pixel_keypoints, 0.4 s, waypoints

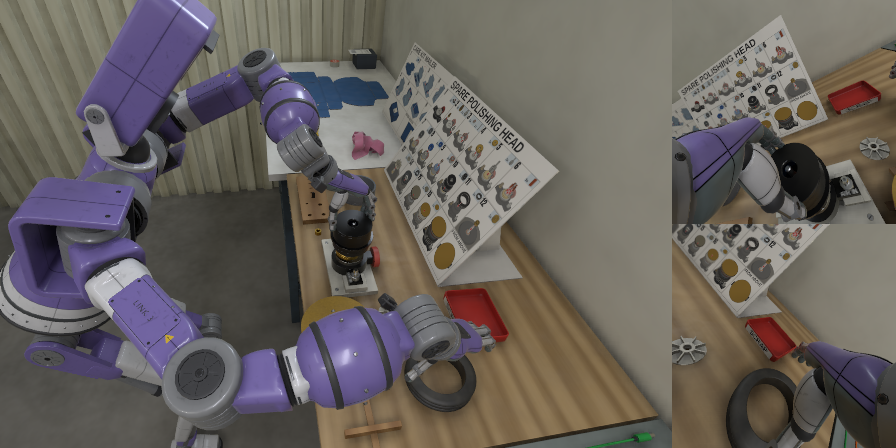R 198 251 705, -2 76 64, 87 -30 39, 96, tips 15 -34 108, 21 128 109, 4 129 110, -13 129 106. L 34 -8 864, -1 78 62, -91 26 -33, 79, tips 16 -2 125, 21 -98 126, 3 -94 126, -12 -94 122. Base. Camera 703, 3 -76 -65

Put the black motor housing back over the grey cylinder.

R621644501582721503627682500t500500499i500501500m500500500r500500500 L514446530497519531529504524t499469497i499517501m501511499r500500500 B500500500
